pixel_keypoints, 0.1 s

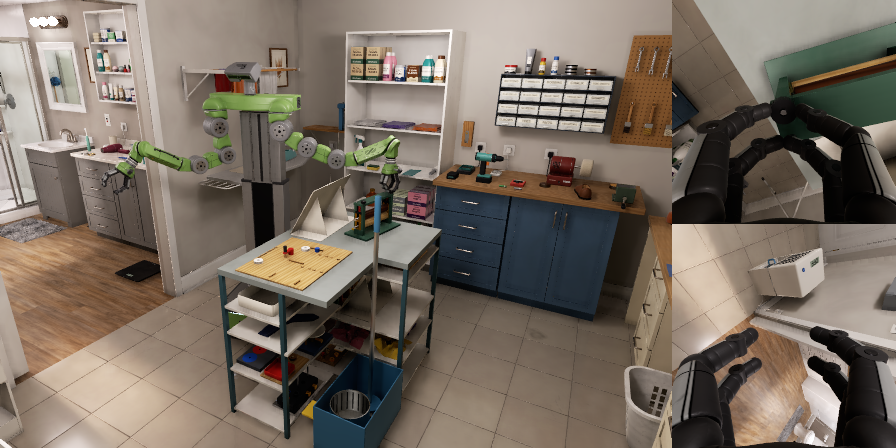R -1142 -183 2250, -56 81 -16, -55 -51 -66, 53, tips 19 -34 146, 18 35 146, -18 35 146, -18 -34 146. L 296 -192 2466, -1 93 36, -85 18 -50, 22, tips 19 18 146, 18 -20 146, -18 -6 141, -18 6 141. Base. Camera 896, 1 -94 -35

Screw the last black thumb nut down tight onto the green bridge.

R291417500283452502268438498t500500500i500500500m500500500r500500500 L553416500550447502554446498t500484494i500523491m500509497r500491497 B500500500
